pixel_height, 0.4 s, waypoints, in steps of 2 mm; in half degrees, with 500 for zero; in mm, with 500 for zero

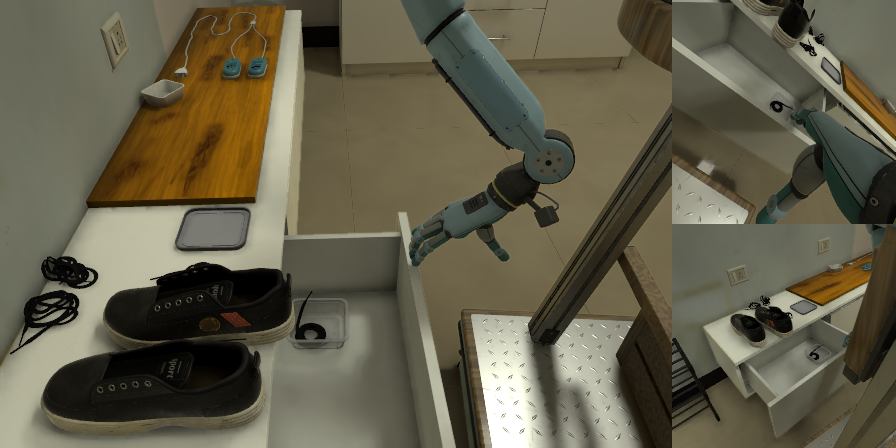R 209 639 654, 0 100 0, -100 0 -3, 96, tips 15 -31 112, 21 125 112, 4 125 113, -13 125 109, -29 121 89. Camera 1055, -1 64 77, 100 2 0

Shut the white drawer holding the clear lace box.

R482281182500500500500t500500500i500500500m500500500r500499500l500501500
